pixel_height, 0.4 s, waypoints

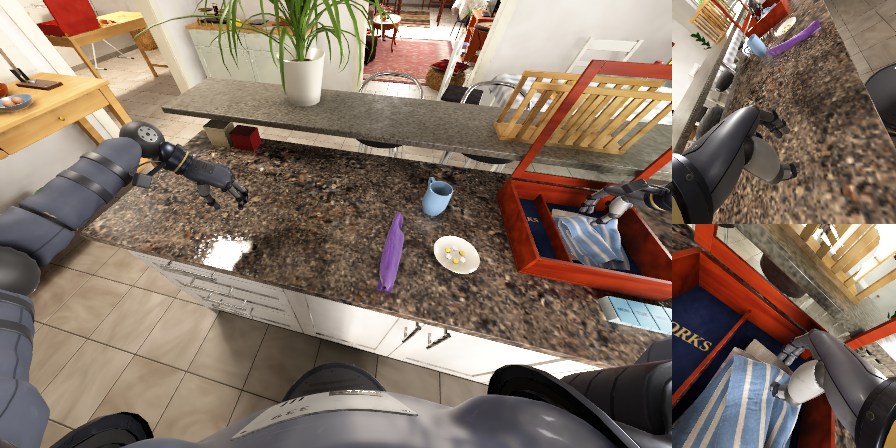R 739 492 420, 0 100 0, 25 0 97, 36, tips 15 21 124, 23 72 126, 6 72 125, -10 41 65, -21 39 60. L -297 453 427, 0 100 1, -99 0 -12, 48, tips 15 -15 124, 24 -78 125, 6 -78 125, -10 -40 66, -21 -39 60. Base. Head -6 52. Camera 547, 0 78 62, 100 0 0

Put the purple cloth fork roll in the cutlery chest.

R590212056500500500501t500500500i500500500r500499501l500500499 L228204093500500500501t500500500i500500500m500500500r500500499l500500499 B500500500
